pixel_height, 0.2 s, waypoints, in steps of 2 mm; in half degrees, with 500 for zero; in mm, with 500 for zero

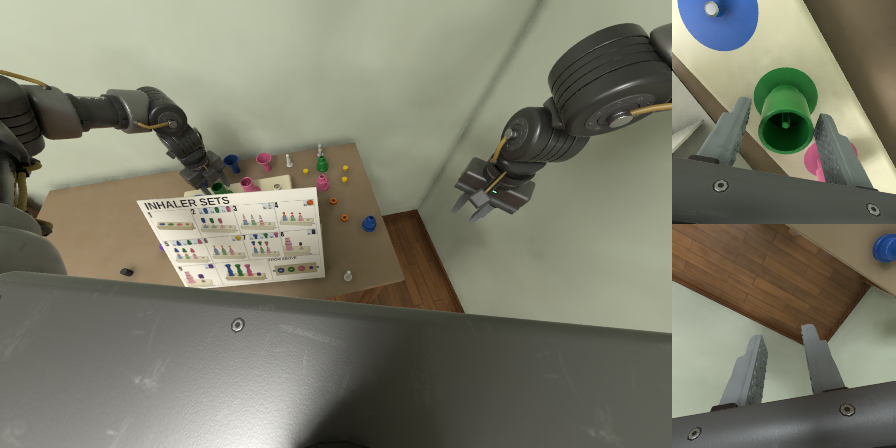R 290 428 260, 0 100 0, -82 0 57, 31. L -392 603 455, 0 100 0, 58 0 82, 55. Camera 1540, 0 88 47, 100 0 0

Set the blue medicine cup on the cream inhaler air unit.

R465211556 L217187471
